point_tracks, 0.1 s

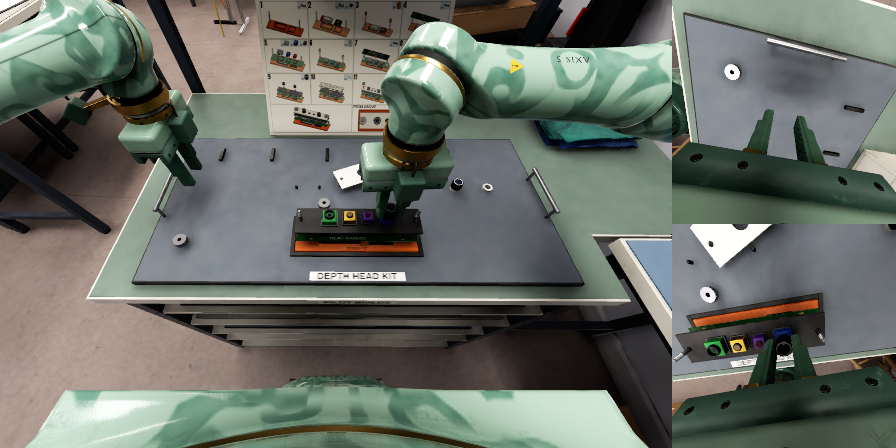R 89 -25 425, 0 54 84, 100 -5 4, 21. L -262 -94 465, -1 53 85, 2 -85 53, 29. Base. Head 0 58. Camera 452, 0 -53 -85
0: (406.8, 151.6, 0.324)
1: (377.0, 208.4, 0.424)
2: (401.6, 207.2, 0.426)
10: (149.3, 110.6, 0.363)
11: (193.7, 160.7, 0.478)
12: (185.0, 180.9, 0.452)
base: (0.000, 0.000, 0.000)
head: (0.000, 1.013)

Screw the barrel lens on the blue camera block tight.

0: (406.0, 152.8, 0.325)
1: (377.9, 204.8, 0.430)
2: (400.5, 212.4, 0.422)
10: (149.5, 110.6, 0.363)
11: (193.8, 160.7, 0.478)
12: (185.2, 180.9, 0.452)
head: (-0.002, 1.010)
